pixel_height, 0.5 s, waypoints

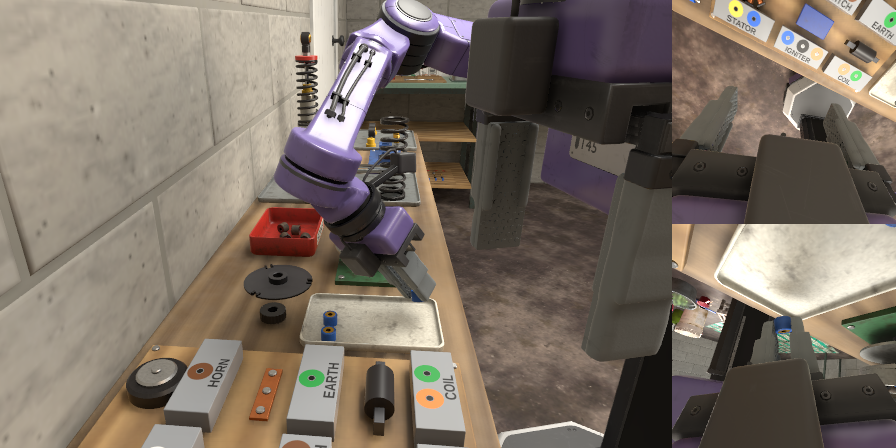R 99 303 523, 57 80 19, -63 28 72, 17. L 105 111 210, 0 100 0, -18 0 98, 94. Base. Camera 352, 0 38 92, 100 1 0

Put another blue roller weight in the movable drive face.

R408285049419419504493 L546266241 B500500500
